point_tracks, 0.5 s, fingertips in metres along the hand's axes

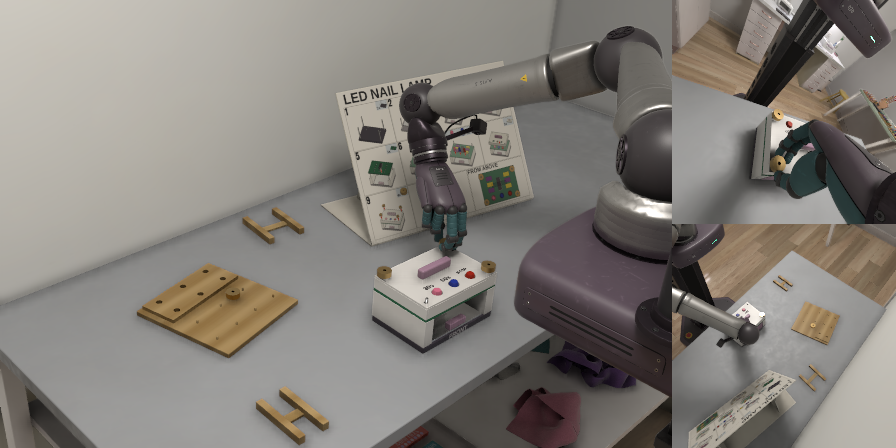R 189 28 1559, -4 87 49, 32 48 -82, 16, tips 11 31 124, 24 63 125, 6 60 124, -10 42 56, -22 41 51. Base. Camera 891, 3 -87 -49
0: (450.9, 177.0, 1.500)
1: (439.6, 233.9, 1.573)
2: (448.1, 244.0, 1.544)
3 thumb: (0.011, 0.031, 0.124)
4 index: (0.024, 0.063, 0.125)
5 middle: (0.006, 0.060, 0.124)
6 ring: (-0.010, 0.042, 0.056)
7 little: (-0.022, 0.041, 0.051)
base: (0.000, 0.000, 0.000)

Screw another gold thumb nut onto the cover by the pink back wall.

0: (452.2, 177.5, 1.500)
1: (443.3, 236.2, 1.568)
2: (447.0, 242.2, 1.551)
3 thumb: (0.022, 0.044, 0.120)
4 index: (0.022, 0.056, 0.123)
5 middle: (0.006, 0.059, 0.124)
6 ring: (-0.011, 0.042, 0.056)
7 little: (-0.021, 0.041, 0.051)
